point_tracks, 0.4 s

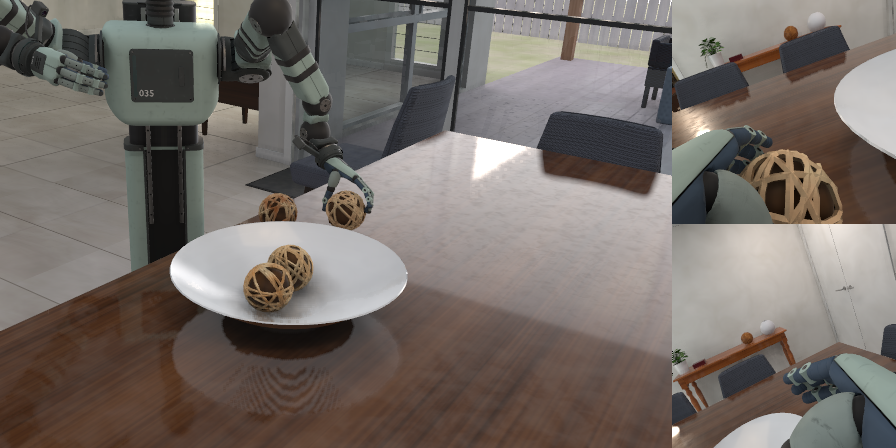R -404 -257 1284, 90 22 37, 29 32 -90, 81, tips 13 -10 103, 18 89 104, 3 90 105, -11 90 102. L 14 -36 1629, -14 97 -19, -93 -6 37, 81, tips -2 6 102, 18 -104 94, 2 -93 101, -13 -91 99. Camera 669, 5 -93 -37
0: (27.2, 52.7, 1.240)
1: (100.6, 69.9, 1.330)
2: (101.0, 77.8, 1.239)
3: (0.013, -0.010, 0.103)
4: (0.018, 0.089, 0.104)
5: (0.003, 0.090, 0.105)
6: (-0.011, 0.090, 0.102)
10: (348.7, 154.0, 1.651)
11: (320.3, 205.3, 1.647)
12: (363.2, 207.7, 1.610)
13: (-0.002, 0.006, 0.102)
14: (0.018, -0.104, 0.094)
15: (0.002, -0.093, 0.101)
16: (-0.013, -0.091, 0.099)

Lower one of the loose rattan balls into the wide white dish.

0: (26.9, 52.6, 1.241)
1: (100.2, 69.9, 1.330)
2: (100.6, 77.6, 1.239)
10: (350.7, 132.5, 1.561)
11: (319.0, 185.4, 1.557)
12: (362.1, 188.8, 1.519)
13: (-0.002, -0.001, 0.103)
15: (0.002, -0.091, 0.101)
16: (-0.013, -0.088, 0.100)
